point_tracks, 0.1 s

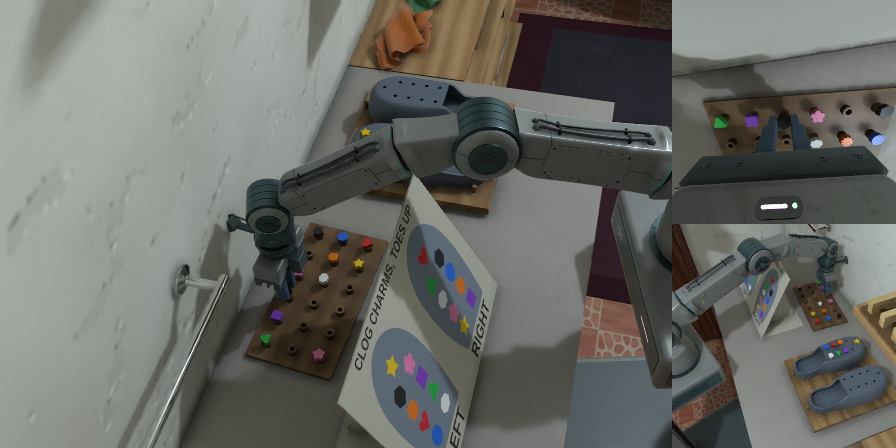R -89 113 1505, 8 63 77, 35 -74 57, 18. Base. Camera 1272, -8 -63 -77
0: (276.1, 245.2, 1.413)
1: (281.0, 294.8, 1.494)
2: (289.2, 277.9, 1.516)
base: (0.000, 0.000, 0.000)

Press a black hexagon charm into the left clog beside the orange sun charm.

0: (284.3, 226.1, 1.414)
1: (289.1, 276.0, 1.496)
2: (296.5, 260.6, 1.517)
